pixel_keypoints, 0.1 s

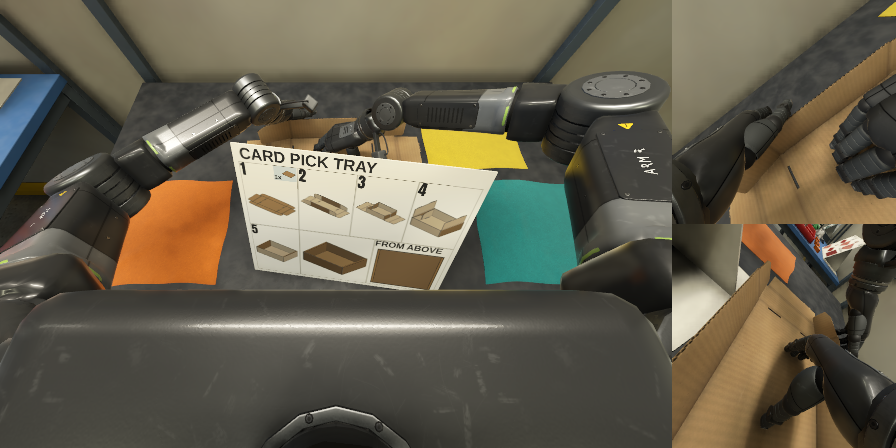R 10 -173 680, -1 30 95, -99 -11 2, 96, tips 15 -12 123, 21 106 124, 4 106 125, -12 107 122, -28 104 102. L -111 -253 693, 11 43 90, -9 90 -42, 0, tips 64 -95 80, 23 -81 105, 5 -84 111, -13 -79 106, -32 -68 91. Base. Head 0 66. Camera 573, 0 -39 -92

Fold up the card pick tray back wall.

R503372525522415516485411523t500502501i500500500m498502502r500499499l500500500 L448315496460375497461367497t500499500i501505499m500500500r500500500l500500500 B500500500
